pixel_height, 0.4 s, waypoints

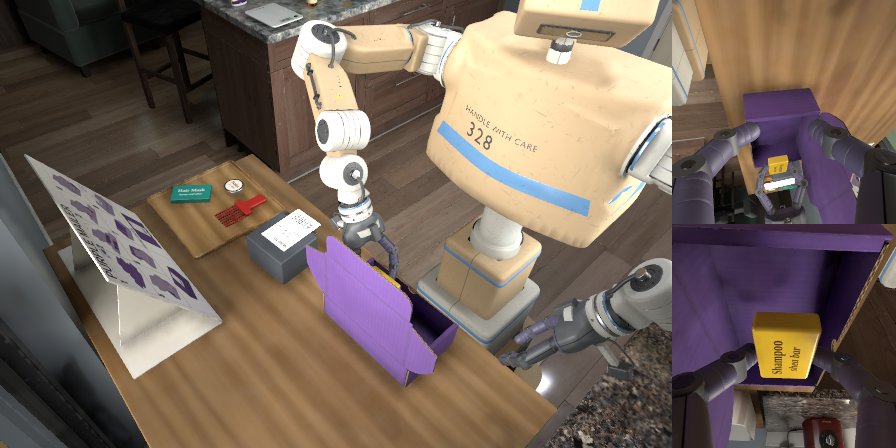R 90 725 565, 32 88 -35, 74 0 67, 40, tips 0 -28 146, 0 29 146. L 285 655 381, -47 86 20, -65 -19 -74, 40, tips 0 28 146, 0 -28 147. Base. Camera 830, 0 71 71, 100 -1 0

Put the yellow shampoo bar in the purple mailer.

R377294069500500500485t500508498i500487497 L515347175500500500500t500500500i500500500 B500500500
